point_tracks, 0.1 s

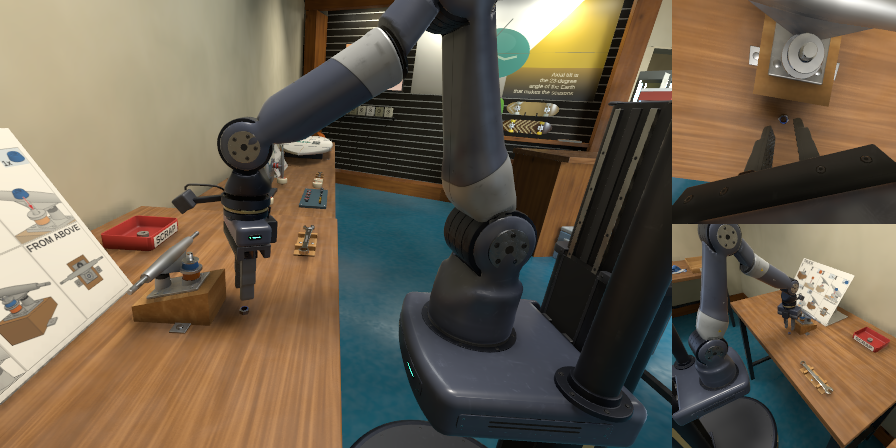R -147 99 521, -11 94 33, -45 -34 82, 28. Base. Camera 323, 7 -94 -33
0: (245.0, 213.9, 0.482)
1: (246.8, 292.6, 0.501)
2: (240.2, 277.8, 0.540)
base: (0.000, 0.000, 0.000)

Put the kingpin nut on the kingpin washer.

0: (242.5, 224.9, 0.487)
1: (247.9, 302.2, 0.507)
2: (239.8, 287.5, 0.546)
